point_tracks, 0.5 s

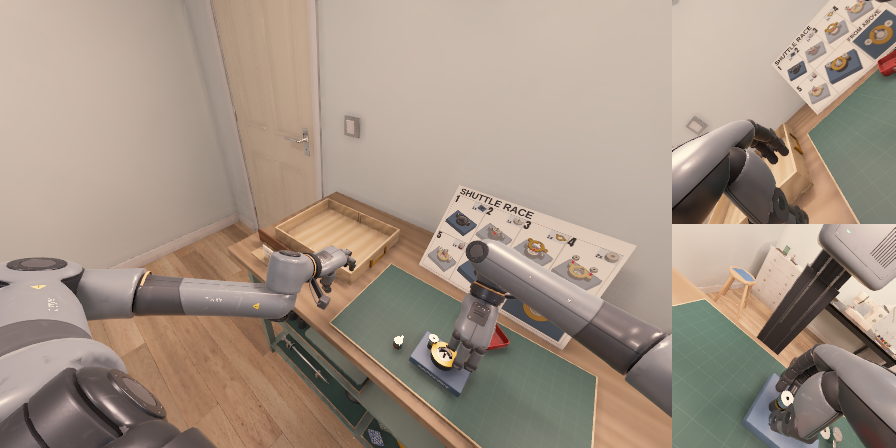R 293 291 568, 0 82 57, -63 44 -64, 25, tips 17 29 124, 25 68 124, 6 72 125, -13 40 67. L 7 143 692, 13 59 80, -64 67 -38, 69, tips 16 -4 124, 27 -89 125, 6 -89 125, -13 -40 67. Camera 1440, 0 -82 -57
0: (484.2, 321.3, 0.499)
1: (469.2, 346.0, 0.582)
2: (463.1, 361.7, 0.553)
3: (0.017, 0.029, 0.124)
4: (0.025, 0.068, 0.124)
5: (0.006, 0.072, 0.125)
6: (-0.013, 0.040, 0.067)
10: (331.3, 254.2, 0.596)
11: (327.0, 288.2, 0.675)
12: (347.8, 263.9, 0.709)
13: (0.016, -0.004, 0.124)
14: (0.027, -0.089, 0.125)
15: (0.006, -0.089, 0.125)
16: (-0.013, -0.040, 0.067)

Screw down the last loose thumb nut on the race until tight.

0: (484.8, 321.5, 0.499)
1: (468.1, 350.5, 0.574)
2: (465.5, 357.4, 0.561)
3: (0.020, 0.058, 0.110)
4: (0.024, 0.051, 0.119)
5: (0.006, 0.054, 0.118)
6: (-0.013, 0.040, 0.063)
10: (331.8, 254.2, 0.596)
11: (327.3, 288.3, 0.675)
12: (348.2, 263.9, 0.709)
14: (0.028, -0.090, 0.125)
16: (-0.013, -0.041, 0.066)
